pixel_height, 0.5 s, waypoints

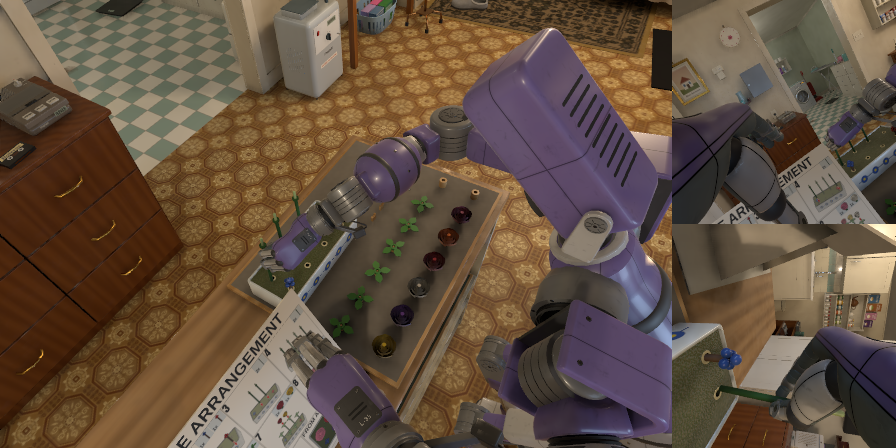R -194 759 513, -75 61 26, -39 -9 -92, 0, tips 16 37 124, 16 56 125, 7 44 68, -10 41 61. L -35 557 191, -23 88 42, 60 47 -65, 96, tips 15 12 123, 21 -106 124, 4 -106 125, -13 -107 122. Base. Camera 909, -5 78 62, 100 7 0

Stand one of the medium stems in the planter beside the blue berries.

R266256155t501504499i501496499m500500501r500500500 L337377352
